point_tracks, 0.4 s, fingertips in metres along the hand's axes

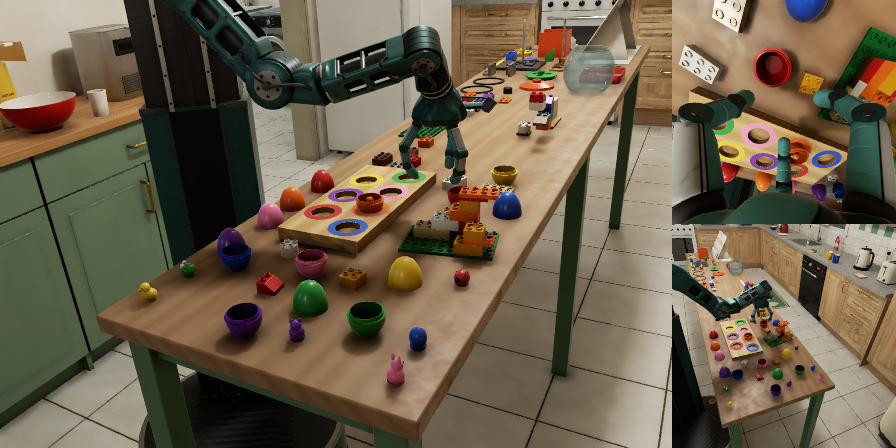R 197 -104 1153, 7 91 41, -54 38 -75, 78, tips 0 -47 153, 41 24 152, -41 24 152. Base. Camera 487, -8 -91 -41
0: (438.1, 106.4, 1.104)
1: (448.5, 160.7, 1.190)
2: (427.1, 176.9, 1.116)
3 thumb: (0.000, -0.047, 0.153)
4 index: (0.041, 0.024, 0.152)
5 middle: (-0.041, 0.024, 0.152)
base: (0.000, 0.000, 0.000)

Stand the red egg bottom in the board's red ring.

0: (460.3, 108.4, 1.118)
1: (465.0, 161.1, 1.209)
2: (454.0, 178.6, 1.127)
4 index: (0.041, 0.023, 0.152)
5 middle: (-0.042, 0.024, 0.152)
